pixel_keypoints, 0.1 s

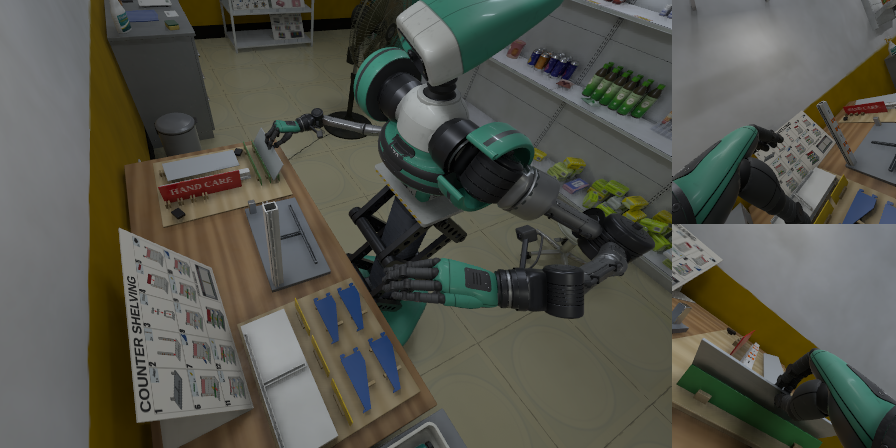R -261 -315 1254, -65 67 36, -64 -22 -73, 0, tips 14 41 124, 23 54 126, 6 55 125, -10 43 56, -22 42 51. L 142 112 566, -56 37 74, 81 43 40, 96, tips 15 12 123, 21 -106 124, 4 -106 125, -13 -107 122, -28 -104 102. Base. Camera 1582, 9 -66 -75

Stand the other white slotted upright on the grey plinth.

R452352506t503520492i498490496m500492496r500500500l501499500 L634564500
